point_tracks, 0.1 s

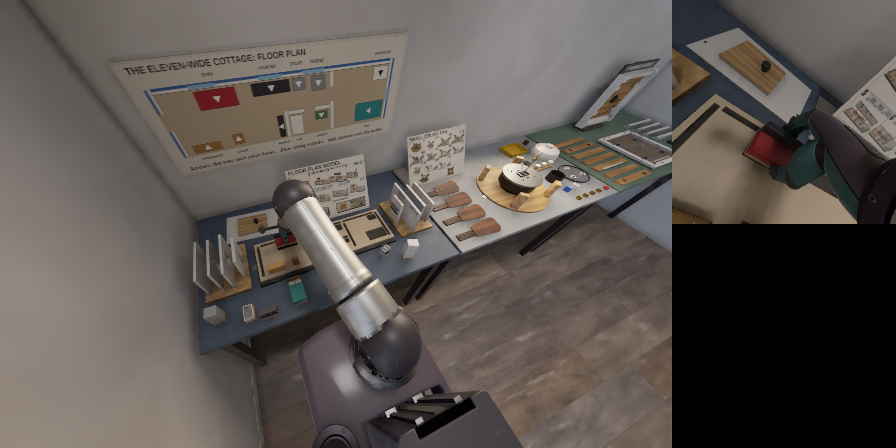R -244 67 1072, -2 71 70, -37 -66 66, 39, tips 16 19 124, 23 73 125, 7 73 125, -10 43 56, -22 42 51. Base. Camera 942, 0 -62 -78
0: (280.3, 218.7, 0.988)
1: (285.4, 241.3, 1.053)
2: (282.8, 232.7, 1.092)
3: (0.016, 0.019, 0.124)
4: (0.023, 0.073, 0.125)
5: (0.007, 0.073, 0.125)
6: (-0.010, 0.043, 0.056)
7: (-0.022, 0.042, 0.051)
base: (0.000, 0.000, 0.000)

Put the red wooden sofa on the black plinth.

0: (280.4, 218.8, 0.990)
1: (285.2, 240.3, 1.059)
2: (283.2, 233.9, 1.088)
3: (0.019, 0.055, 0.112)
4: (0.022, 0.054, 0.120)
5: (0.006, 0.055, 0.119)
6: (-0.011, 0.042, 0.056)
